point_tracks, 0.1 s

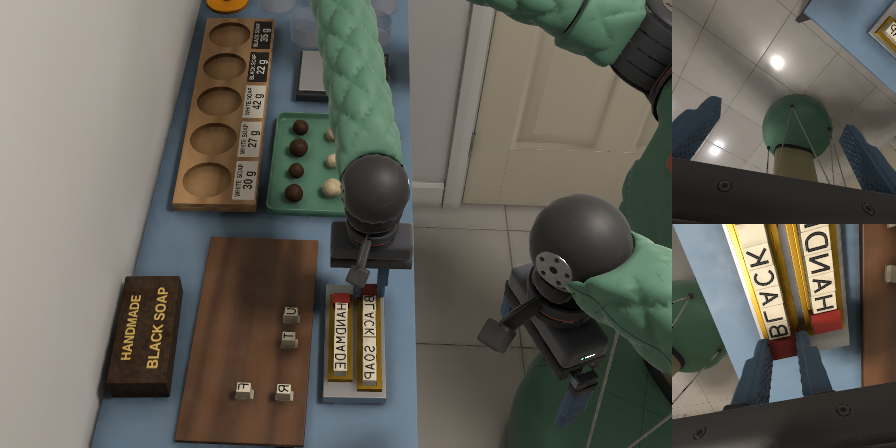R 48 92 1235, -1 65 76, -100 -2 1, 23. L 214 154 911, -1 66 76, -36 -71 61, 110. Camera 1038, 1 -66 -76
0: (371.2, 233.0, 1.144)
1: (382.7, 286.6, 1.235)
2: (353.1, 285.9, 1.235)
10: (558.7, 301.1, 0.821)
11: (506.4, 319.8, 0.951)
12: (567.8, 418.4, 0.872)

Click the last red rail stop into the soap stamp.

0: (371.5, 235.3, 1.147)
1: (375.0, 288.4, 1.238)
2: (361.3, 288.1, 1.238)
10: (558.8, 301.4, 0.821)
11: (506.4, 319.9, 0.951)
12: (567.8, 418.6, 0.872)
